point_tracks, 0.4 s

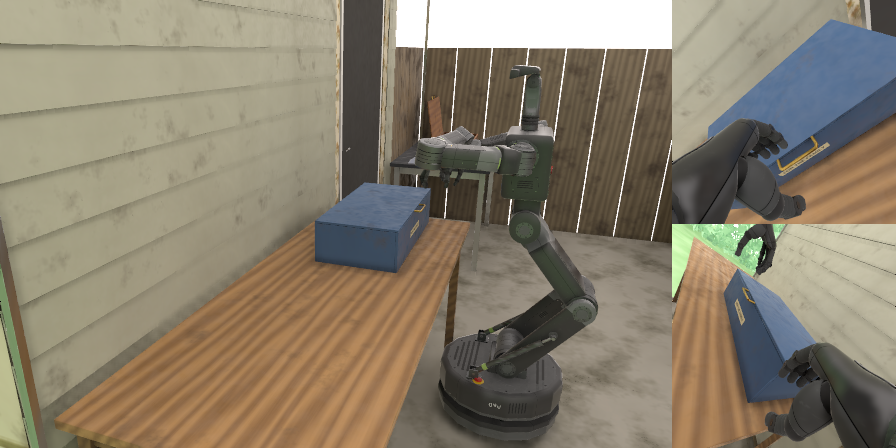R 556 -205 2538, -31 95 8, -76 -20 -62, 48, tips 15 15 125, 21 78 126, 4 79 126, -12 79 122, -27 82 109. L 412 -162 2164, 6 96 29, 94 5 -35, 65, tips 15 -7 124, 21 -87 126, 4 -87 125, -12 -87 122, -27 -89 109. Base. Camera 1572, 1 -95 -31
0: (458.3, 156.9, 2.528)
1: (454.4, 182.4, 2.560)
2: (445.6, 178.9, 2.517)
3: (0.015, 0.015, 0.125)
4: (0.021, 0.078, 0.126)
5: (0.004, 0.079, 0.126)
6: (-0.012, 0.079, 0.122)
7: (-0.027, 0.082, 0.109)
10: (435.1, 154.8, 2.129)
11: (445.5, 184.0, 2.149)
12: (424.8, 183.5, 2.178)
13: (0.015, -0.007, 0.124)
14: (0.021, -0.087, 0.126)
15: (0.004, -0.087, 0.125)
16: (-0.012, -0.087, 0.122)
17: (-0.027, -0.089, 0.109)
base: (0.000, 0.000, 0.000)

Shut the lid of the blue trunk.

done
